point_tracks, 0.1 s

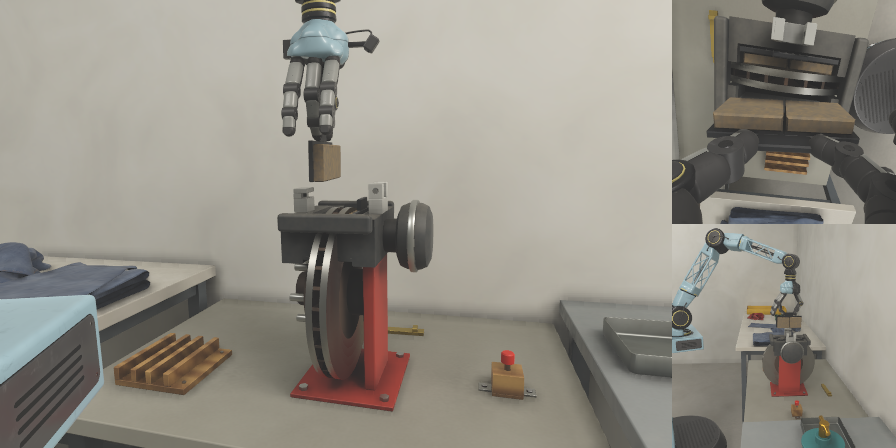R -25 -172 803, 2 99 15, -21 15 -97, 43, tips 0 -34 175, 30 98 175, 0 32 178, -30 96 176. Base. Camera 414, -2 -99 -15
0: (319.0, 55.9, 0.786)
1: (324.8, 127.4, 0.833)
2: (316.4, 125.3, 0.773)
3: (0.000, -0.034, 0.175)
4: (0.030, 0.098, 0.175)
5: (0.000, 0.032, 0.178)
6: (-0.030, 0.096, 0.176)
base: (0.000, 0.000, 0.000)

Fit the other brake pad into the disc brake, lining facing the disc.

0: (320.9, 67.8, 0.787)
1: (326.9, 138.2, 0.829)
2: (318.6, 137.5, 0.783)
3: (0.000, -0.006, 0.165)
4: (0.030, 0.098, 0.176)
5: (0.000, -0.012, 0.158)
6: (-0.030, 0.095, 0.176)
